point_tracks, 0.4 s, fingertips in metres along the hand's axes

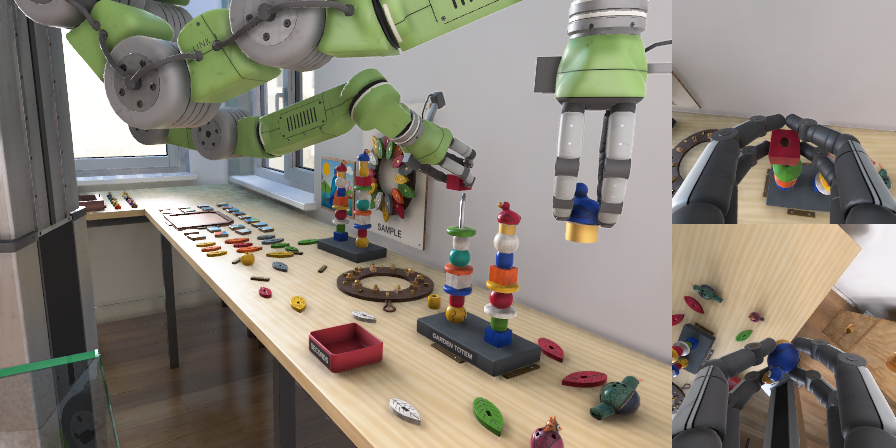R 230 -16 464, -1 98 22, -42 20 -89, 17, tips 18 -15 144, 18 18 145, -18 12 144, -18 -17 145. L 232 -97 933, 71 39 58, 56 18 -81, 0, tips 18 8 143, 18 -7 142, -18 -21 146, -18 23 147. Base. Camera 1191, 1 -98 -22
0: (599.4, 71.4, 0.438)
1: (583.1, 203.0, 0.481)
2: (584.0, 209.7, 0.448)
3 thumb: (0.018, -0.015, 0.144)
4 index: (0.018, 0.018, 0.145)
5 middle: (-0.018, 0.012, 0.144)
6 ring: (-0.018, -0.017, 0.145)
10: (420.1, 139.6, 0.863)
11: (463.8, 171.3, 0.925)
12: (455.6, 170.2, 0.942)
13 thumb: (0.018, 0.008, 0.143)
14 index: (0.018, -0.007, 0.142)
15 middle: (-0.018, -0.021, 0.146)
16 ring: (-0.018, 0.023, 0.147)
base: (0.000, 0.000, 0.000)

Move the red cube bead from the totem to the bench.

0: (597.9, 70.1, 0.439)
1: (582.0, 203.0, 0.475)
2: (582.5, 206.9, 0.455)
3 thumb: (0.019, -0.009, 0.142)
4 index: (0.018, 0.001, 0.139)
5 middle: (-0.018, 0.007, 0.142)
6 ring: (-0.018, -0.001, 0.138)
10: (381.1, 166.2, 0.890)
11: (427.0, 195.7, 0.949)
12: (419.9, 194.2, 0.966)
14 index: (0.018, -0.006, 0.142)
15 middle: (-0.018, -0.006, 0.141)
16 ring: (-0.018, 0.008, 0.141)
